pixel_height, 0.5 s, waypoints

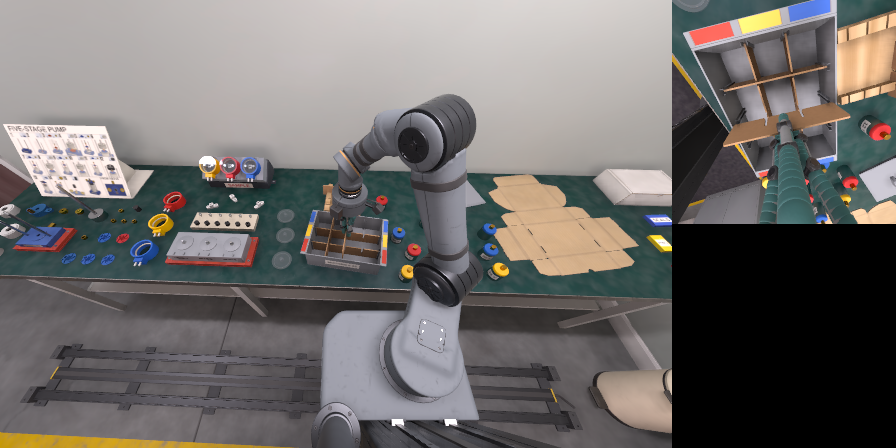R 40 652 437, 1 100 -1, -35 1 94, 8. Base. Head 0 54. Camera 765, 0 81 58, 100 0 0

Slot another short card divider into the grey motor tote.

R346238061500500500492 E499500
